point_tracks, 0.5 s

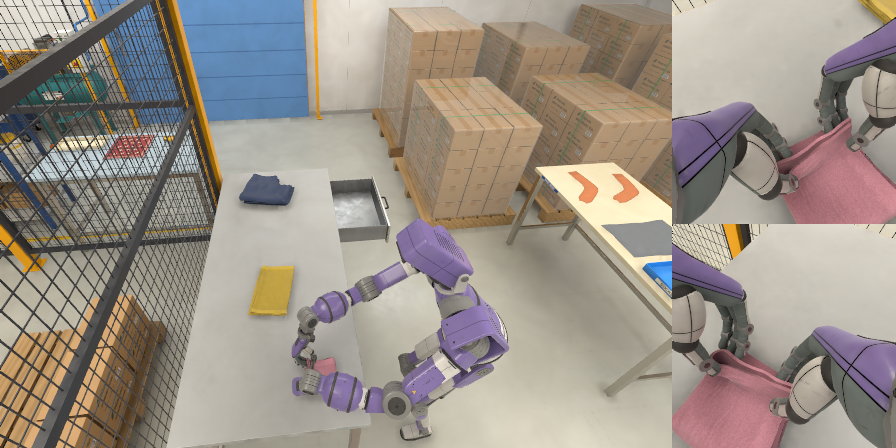R -110 578 1455, 47 78 40, -88 46 12, 20, tips 15 29 124, 21 65 125, 4 64 125, -13 64 122. L -101 636 1393, 41 41 82, 91 -29 -31, 21, tips 15 -28 124, 21 -65 126, 4 -65 126, -12 -64 122. Base. Camera 2262, 1 -74 -68
0: (293.7, 343.1, 1.407)
1: (312.8, 359.7, 1.453)
2: (304.5, 363.7, 1.458)
3: (0.015, 0.029, 0.124)
4: (0.021, 0.065, 0.125)
5: (0.004, 0.064, 0.125)
6: (-0.013, 0.064, 0.122)
10: (294.5, 381.3, 1.295)
11: (314.4, 381.7, 1.386)
12: (305.2, 383.2, 1.399)
13: (0.015, -0.028, 0.124)
14: (0.021, -0.065, 0.126)
15: (0.004, -0.065, 0.126)
16: (-0.012, -0.064, 0.122)
base: (0.000, 0.000, 0.000)

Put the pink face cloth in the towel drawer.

0: (296.8, 339.3, 1.388)
1: (316.4, 355.2, 1.441)
2: (302.8, 361.0, 1.445)
3: (0.015, 0.018, 0.124)
4: (0.021, 0.076, 0.125)
5: (0.004, 0.075, 0.125)
6: (-0.013, 0.076, 0.122)
10: (297.1, 378.8, 1.276)
11: (317.7, 381.5, 1.364)
12: (303.2, 382.6, 1.382)
13: (0.015, -0.018, 0.124)
14: (0.021, -0.076, 0.126)
15: (0.004, -0.076, 0.126)
16: (-0.012, -0.075, 0.122)
